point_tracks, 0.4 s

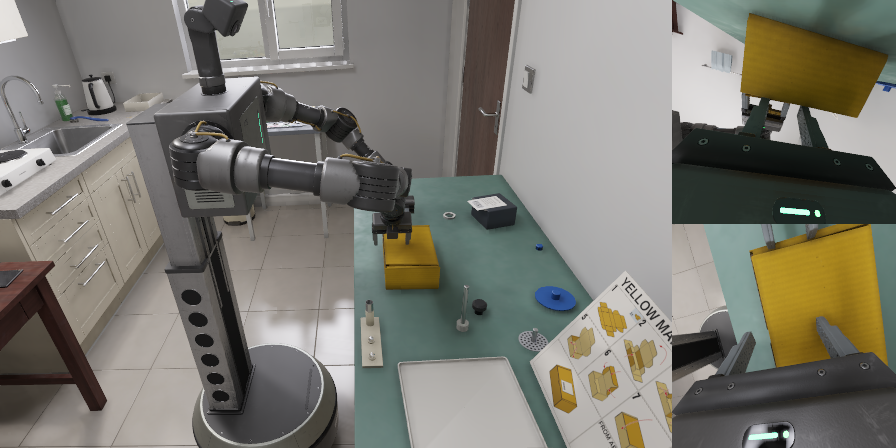R 172 51 1350, 9 57 82, 100 -3 -9, 86. L 212 -5 1457, -6 65 -76, 100 -1 -9, 40. Base. Camera 829, -7 -86 -50
0: (391.0, 217.2, 1.252)
1: (373.4, 240.1, 1.355)
2: (407.8, 239.1, 1.345)
10: (396.8, 199.5, 1.548)
11: (407.5, 221.3, 1.454)
12: (389.3, 221.5, 1.460)
base: (0.000, 0.000, 0.000)

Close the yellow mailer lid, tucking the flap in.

0: (392.1, 220.0, 1.256)
1: (374.2, 242.6, 1.359)
2: (408.4, 241.8, 1.350)
10: (396.6, 201.2, 1.554)
11: (407.1, 224.0, 1.464)
12: (389.1, 223.9, 1.468)
